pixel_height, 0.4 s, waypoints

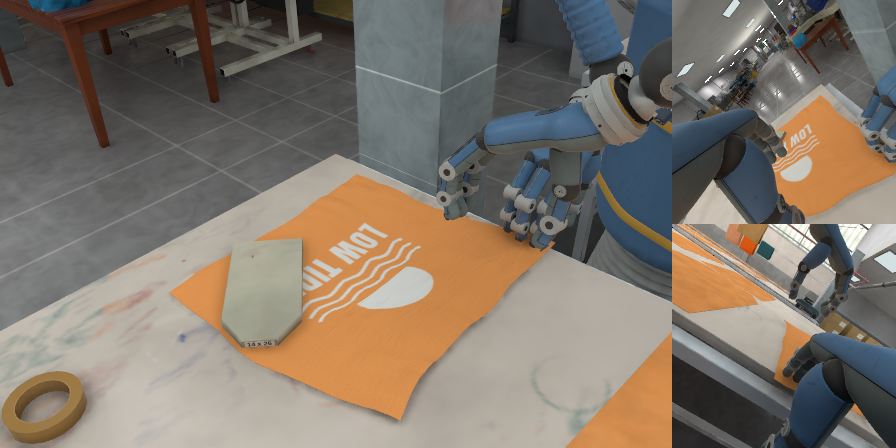R 376 732 1004, -18 97 -18, -69 -26 -68, 124, tips 26 2 198, 37 150 200, 7 153 200, -22 150 194. L 222 556 789, -22 97 -6, 79 14 -60, 100, tips 26 -12 198, 37 -138 200, 7 -138 200, -22 -139 194. Camera 737, -3 58 82, 100 6 0

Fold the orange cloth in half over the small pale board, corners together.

R550224007503500497487t500507500i500492500m500494500r500492500 L503215181500500500501t500500500i500499500m500500500r500500500
